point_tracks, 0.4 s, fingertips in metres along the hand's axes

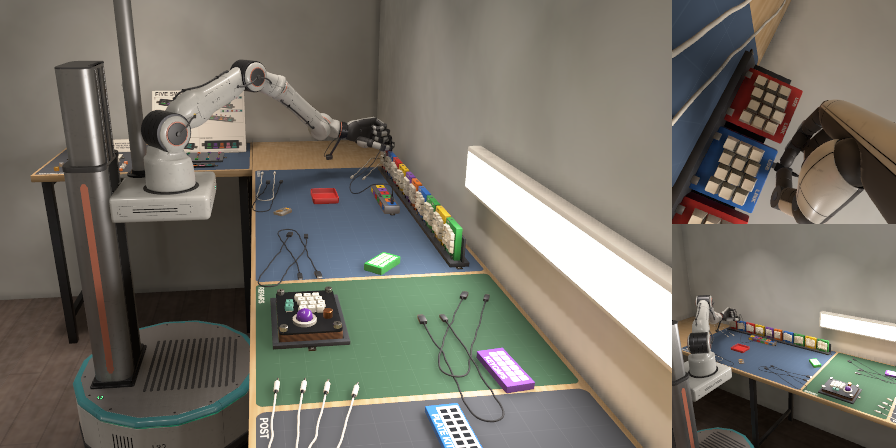R 221 -298 2344, 83 41 -37, 52 -33 79, 0, tips 23 55 155, 26 79 156, 9 64 89, -14 61 79, -31 59 72. Base. Camera 659, 1 -94 -35
0: (365.4, 135.9, 2.388)
1: (390.4, 147.4, 2.336)
2: (392.6, 146.3, 2.352)
3 thumb: (0.023, 0.055, 0.155)
4 index: (0.026, 0.079, 0.156)
5 middle: (0.009, 0.064, 0.089)
6 ring: (-0.014, 0.061, 0.079)
7 little: (-0.031, 0.059, 0.072)
base: (0.000, 0.000, 0.000)

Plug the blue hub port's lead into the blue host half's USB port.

0: (365.0, 138.8, 2.392)
1: (390.0, 150.4, 2.339)
2: (392.2, 149.2, 2.355)
3 thumb: (0.032, 0.086, 0.133)
4 index: (0.032, 0.054, 0.141)
7 little: (-0.030, 0.059, 0.073)
